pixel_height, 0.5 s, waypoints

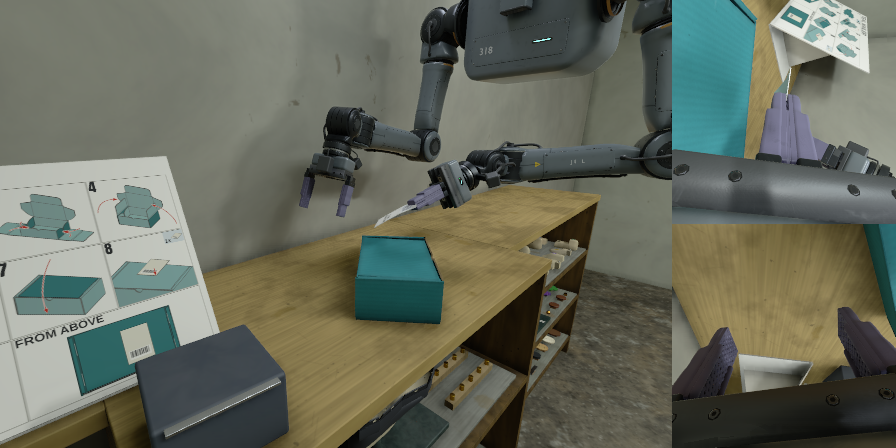R -35 184 789, -26 93 -24, 86 11 -50, 94. L 168 157 700, -84 33 -43, -41 -90 12, 0. Base. Camera 349, 0 28 96, 100 1 0

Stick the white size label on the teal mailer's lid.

R321206165500500500500 L415202192500500501499 B509426589
